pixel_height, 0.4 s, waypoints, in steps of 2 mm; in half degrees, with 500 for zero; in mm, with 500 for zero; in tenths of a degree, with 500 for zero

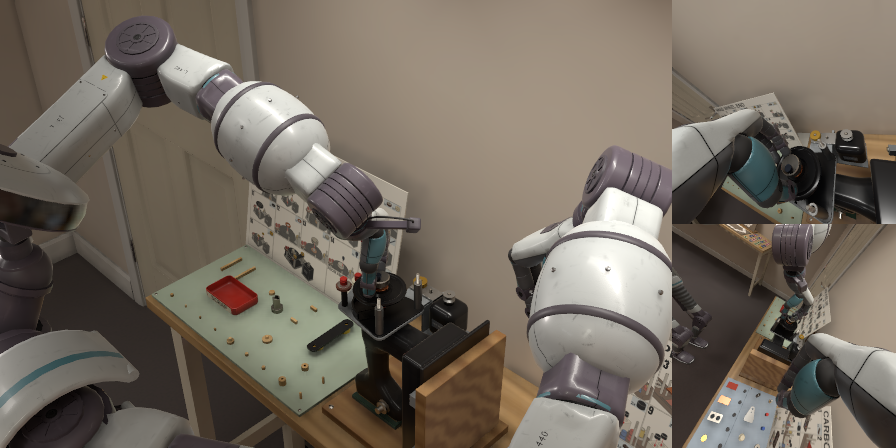R 256 770 894, 9 99 -14, -57 17 81, 0, tips 21 49 153, 25 66 155, 9 55 85. L 22 867 1134, 0 100 1, -14 1 -99, 40, tips 21 -28 154, 34 -88 155, 9 -88 154. Base. Camera 1948, -2 56 83, 100 4 0

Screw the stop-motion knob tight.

R544317589500500500500t500502499i500497499m500500500 L374278541500500500499t500500500i500500500m500500500 B500500500
